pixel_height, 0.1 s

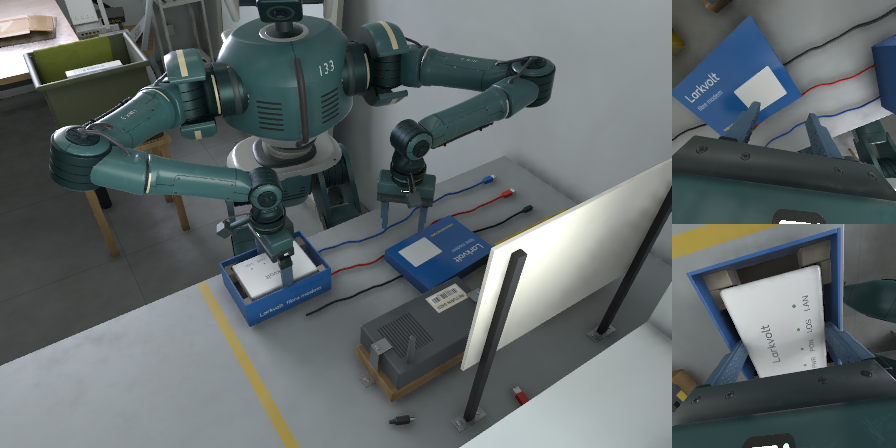R -137 795 752, 0 100 0, -52 0 86, 105. L 131 748 831, 0 100 0, -98 0 20, 64. Base. Camera 855, -1 67 74, 100 1 0

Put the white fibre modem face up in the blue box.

R273261075500500500499 L402223107
